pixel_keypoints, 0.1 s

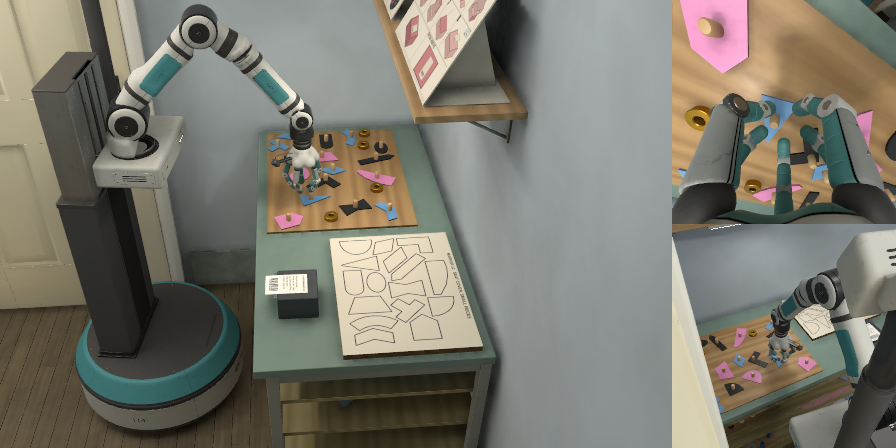R -106 -128 2308, 1 80 60, 37 -56 74, 43, tips 0 -29 147, 28 -9 146, 18 24 146, -18 24 146, -28 -9 147. Base. Camera 1353, -1 -80 -60

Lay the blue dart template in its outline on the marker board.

R472397501469449502476437499t500505500i497501500m497496500r503496500l505502500
